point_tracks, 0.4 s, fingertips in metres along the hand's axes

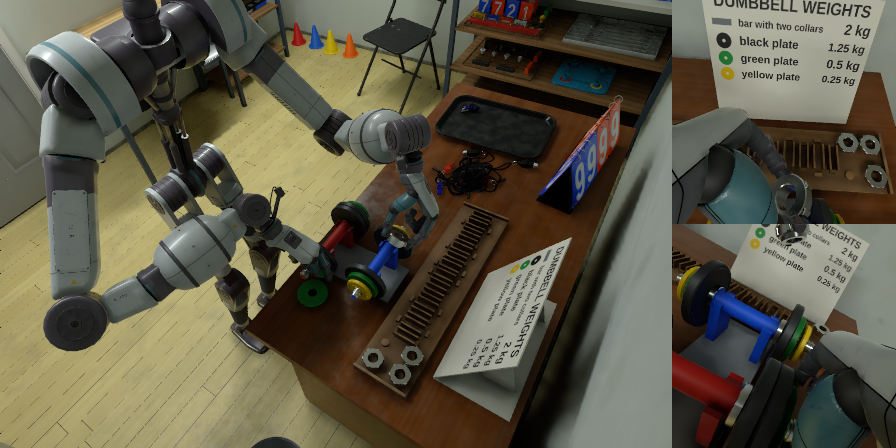R -70 120 1222, 15 58 80, 82 38 -43, 65, tips 20 1 154, 21 118 155, 8 55 88. L 159 30 1087, -47 77 44, -88 -45 -14, 27, tips 27 -24 153, 28 -86 155, 9 -56 79. Base. Camera 1090, -9 -65 -75
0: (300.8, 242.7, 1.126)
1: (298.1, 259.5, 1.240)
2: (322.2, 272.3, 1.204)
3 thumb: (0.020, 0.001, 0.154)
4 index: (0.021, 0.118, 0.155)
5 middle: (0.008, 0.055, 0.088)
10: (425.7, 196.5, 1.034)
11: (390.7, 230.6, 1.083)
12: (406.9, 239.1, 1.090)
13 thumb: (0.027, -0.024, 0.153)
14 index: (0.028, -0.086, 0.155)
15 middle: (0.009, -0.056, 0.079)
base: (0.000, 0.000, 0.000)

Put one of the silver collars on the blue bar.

0: (300.0, 241.9, 1.124)
1: (296.3, 258.3, 1.240)
2: (322.4, 272.1, 1.201)
3 thumb: (0.021, -0.006, 0.153)
4 index: (0.021, 0.122, 0.154)
5 middle: (0.009, 0.054, 0.093)
10: (425.8, 170.9, 1.120)
11: (391.5, 203.8, 1.139)
12: (400.2, 210.2, 1.151)
13 thumb: (0.032, -0.065, 0.140)
14 index: (0.029, -0.046, 0.140)
